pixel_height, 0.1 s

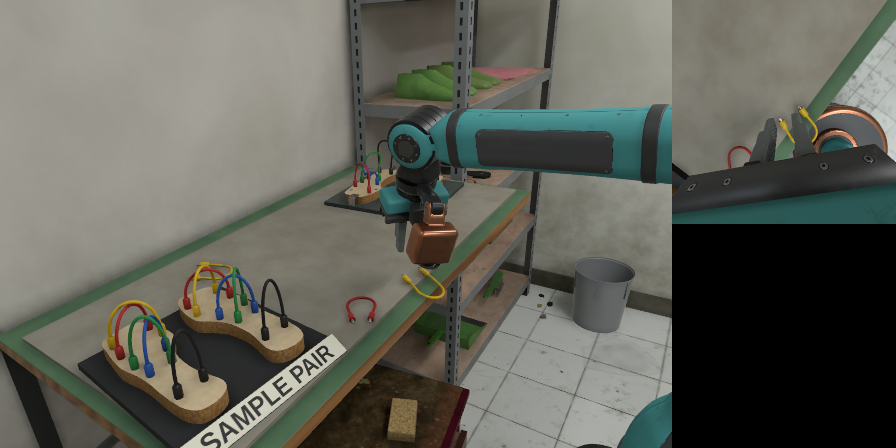R 110 406 835, -5 96 28, 98 0 21, 22. Camera 490, -2 39 92, 100 6 0

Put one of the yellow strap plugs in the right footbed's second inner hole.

R409253071506473502500
